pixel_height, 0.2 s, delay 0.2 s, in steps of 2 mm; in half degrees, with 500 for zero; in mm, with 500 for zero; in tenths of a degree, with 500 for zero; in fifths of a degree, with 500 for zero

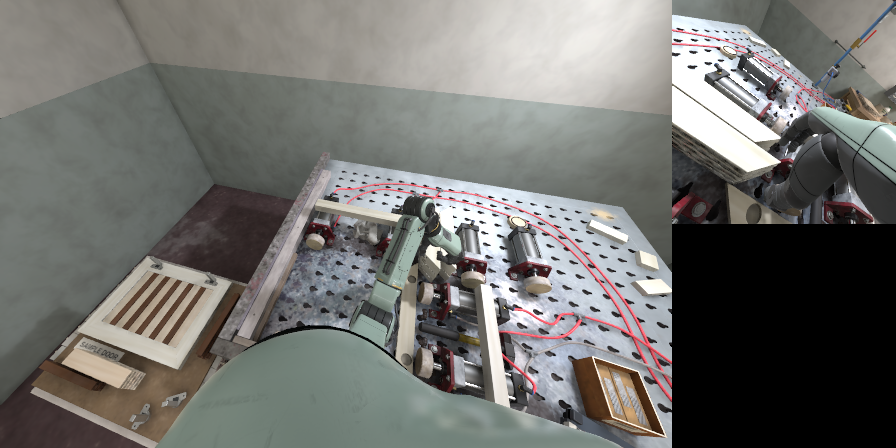R 360 690 430, 0 100 0, 97 0 -26, 70, tips 19 12 149, 31 101 150, 8 101 150, -13 48 80. Base. Head -15 50. Camera 1655, 0 77 64, 100 0 0

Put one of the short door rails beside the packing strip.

R433262460500501500499t500501500i501500500m500500500r501500500 B500500500
